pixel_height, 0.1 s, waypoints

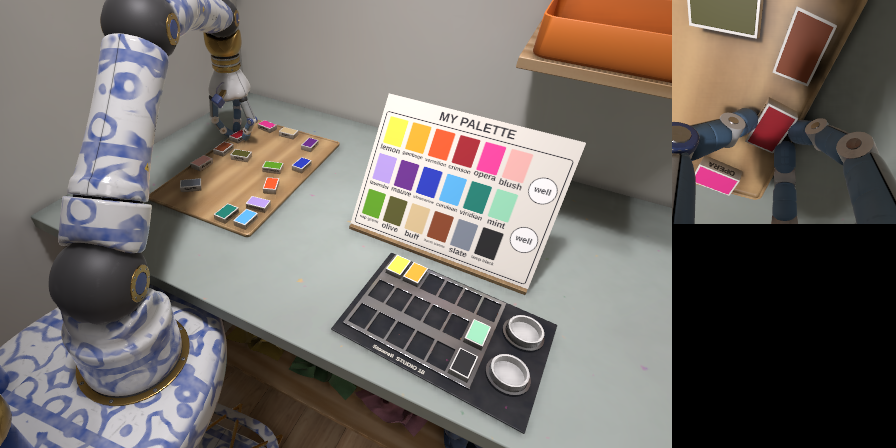R -219 516 950, 1 100 1, -83 0 56, 22, tips 0 -32 147, 9 7 147, -11 7 147. Base. Camera 540, 2 64 77, 100 -4 0

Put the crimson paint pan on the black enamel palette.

R234124041500502501497t500504499i500498501m499499500 B500500500
